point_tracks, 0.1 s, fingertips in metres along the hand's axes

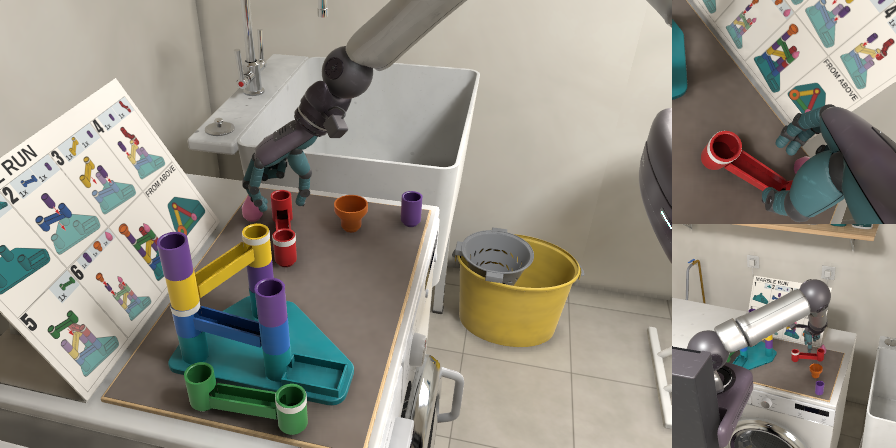R -91 -39 1045, 2 82 57, -99 7 -7, 46, tips 15 16 124, 23 77 125, 6 77 126, -10 40 66, -22 40 60. Base. Camera 1505, -2 -82 -57
0: (274.4, 133.3, 0.976)
1: (299.8, 197.7, 1.047)
2: (259.8, 200.5, 1.042)
3 thumb: (0.015, 0.016, 0.124)
4 index: (0.023, 0.077, 0.125)
5 middle: (0.006, 0.077, 0.126)
6 ring: (-0.010, 0.040, 0.066)
7 little: (-0.022, 0.040, 0.060)
base: (0.000, 0.000, 0.000)

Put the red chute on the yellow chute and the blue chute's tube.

0: (275.6, 139.1, 0.982)
1: (298.7, 202.9, 1.052)
2: (263.1, 205.5, 1.048)
3 thumb: (0.015, 0.021, 0.124)
4 index: (0.023, 0.072, 0.125)
5 middle: (0.006, 0.071, 0.126)
6 ring: (-0.010, 0.040, 0.065)
7 little: (-0.021, 0.040, 0.060)
